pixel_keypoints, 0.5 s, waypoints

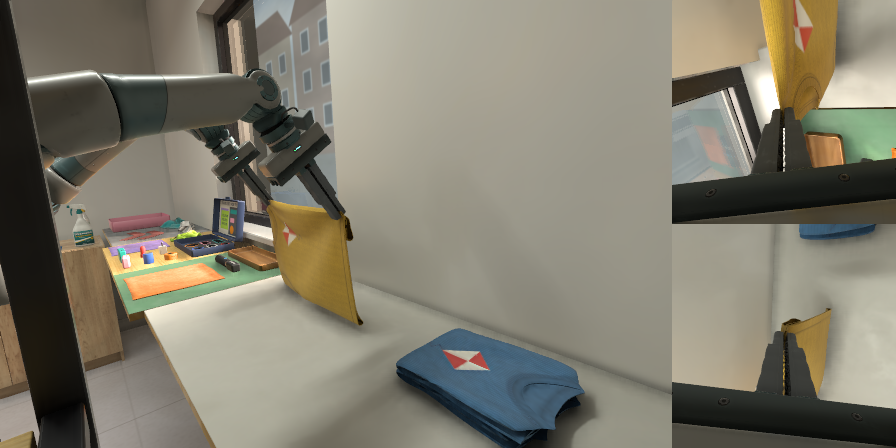R 0 -25 692, 53 72 44, -67 68 -31, 3. L -202 -71 1020, 53 72 45, -66 68 -31, 4. Base. Camera 353, -6 -98 -17

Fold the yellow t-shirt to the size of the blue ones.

R462412495499479494493487497 L402419497427469499431464496 B500500500
